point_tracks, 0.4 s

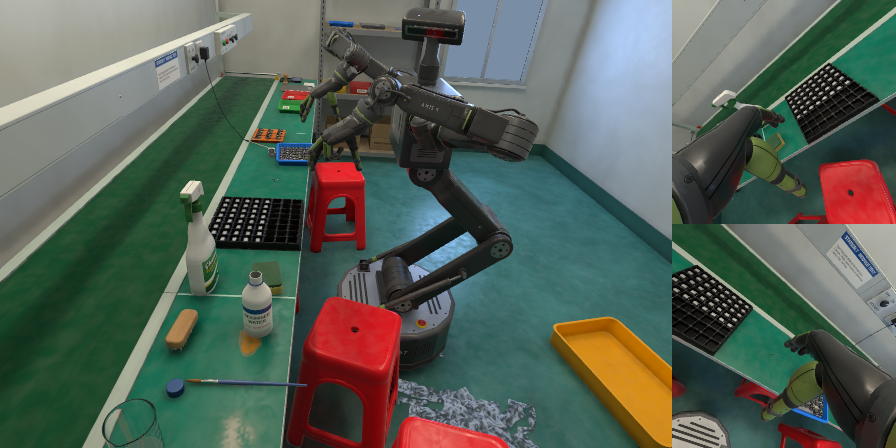R -50 -349 1339, -6 85 52, -100 -4 -5, 96, tips 15 -12 123, 21 106 124, 4 106 125, -13 107 122, -28 104 102. L 0 -149 1027, -6 85 52, 100 4 5, 96, tips 15 12 123, 24 -105 124, 6 -106 125, -10 -40 66, -21 -39 60. Camera 653, 6 -85 -52
0: (321.6, 80.9, 1.277)
1: (337.5, 119.2, 1.341)
2: (302.6, 117.4, 1.336)
3: (0.015, -0.012, 0.123)
4: (0.021, 0.106, 0.124)
5: (0.004, 0.106, 0.125)
6: (-0.013, 0.107, 0.122)
7: (-0.028, 0.104, 0.102)
10: (337.8, 118.5, 0.965)
11: (357.5, 165.9, 1.030)
12: (312.1, 163.8, 1.025)
13: (0.015, 0.012, 0.123)
14: (0.024, -0.105, 0.124)
15: (0.006, -0.106, 0.125)
16: (-0.010, -0.040, 0.066)
17: (-0.021, -0.039, 0.060)

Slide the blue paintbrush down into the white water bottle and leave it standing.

0: (321.1, 92.6, 1.295)
1: (336.8, 129.8, 1.360)
2: (302.5, 128.0, 1.355)
10: (336.8, 133.3, 0.984)
11: (356.2, 179.0, 1.049)
12: (311.7, 177.0, 1.044)
14: (0.024, -0.106, 0.124)
15: (0.005, -0.106, 0.125)
17: (-0.021, -0.039, 0.059)
